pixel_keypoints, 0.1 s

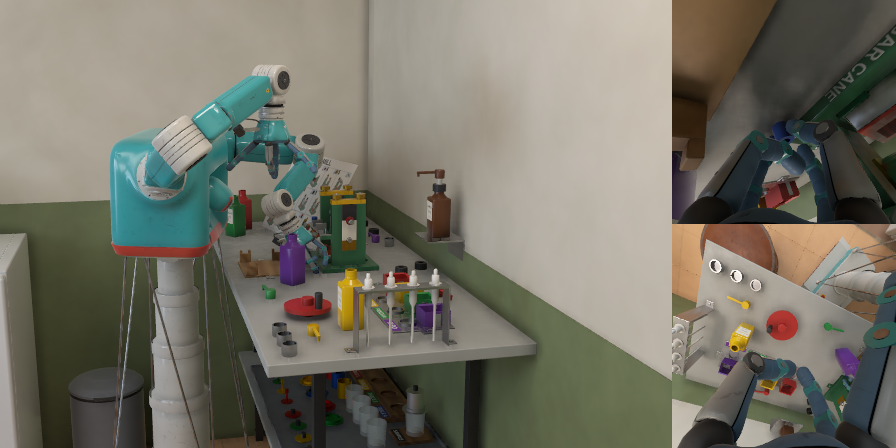R -146 -112 1976, -1 98 20, 12 -20 97, 8, tips 0 7 113, 99 0 106, 0 28 125, -97 0 107. L -60 123 2473, 49 85 22, -8 -20 98, 13, tips 0 12 123, -15 0 95, 0 -14 124, -29 0 123. Base. Camera 646, 0 -98 -21

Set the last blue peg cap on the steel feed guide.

R435347500434426498437424502t500499500i500500500m500500500r500500499 L456506499477558497477560502t500494497i500500500m500505498r500500500 B500500500
